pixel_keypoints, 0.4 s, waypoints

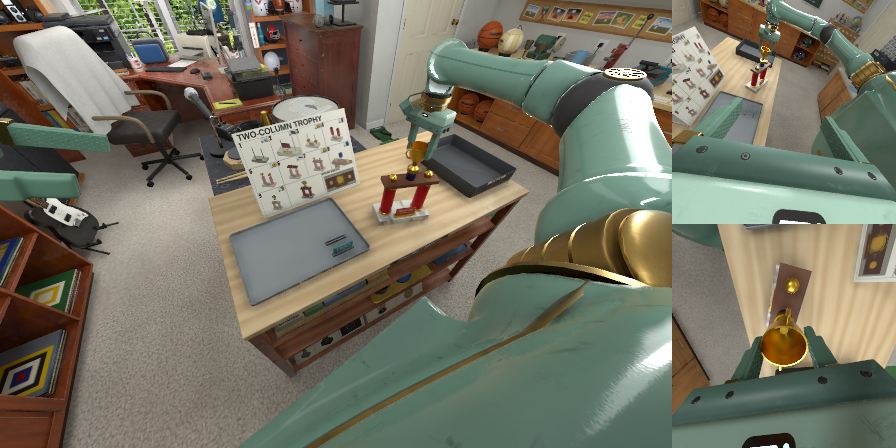R 242 -214 650, -1 66 75, -59 -61 53, 55. L -269 -67 235, 85 -5 53, 47 56 -69, 110. Camera 622, 0 -65 -76

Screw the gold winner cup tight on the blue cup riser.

R596325499582399498581381502 L088382502
